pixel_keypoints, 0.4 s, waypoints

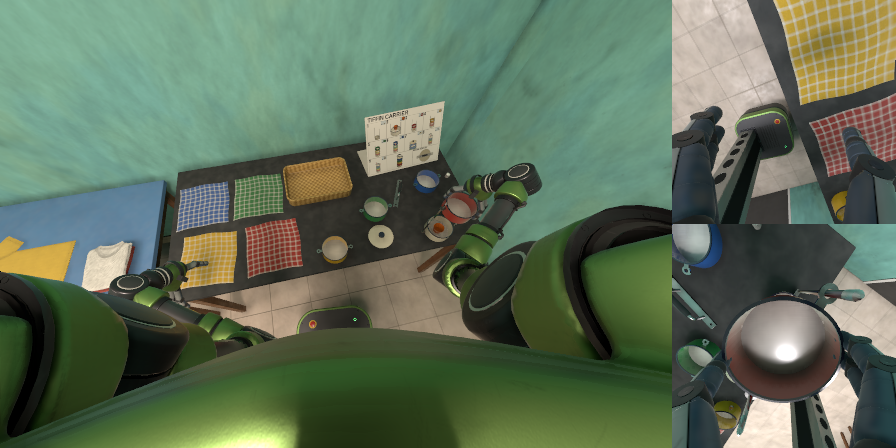R 489 -73 871, 0 44 90, 74 61 -29, 112, tips 0 -67 146, 12 63 147, -12 63 147. L -497 208 785, 0 43 90, 24 -87 42, 126, tips 0 75 145, 12 -74 147, -12 -74 147. Base. Camera 1002, 0 -43 -90

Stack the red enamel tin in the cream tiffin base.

R625468616600477598624502607t500521503i500478502m500479502 L336575500 B500500500
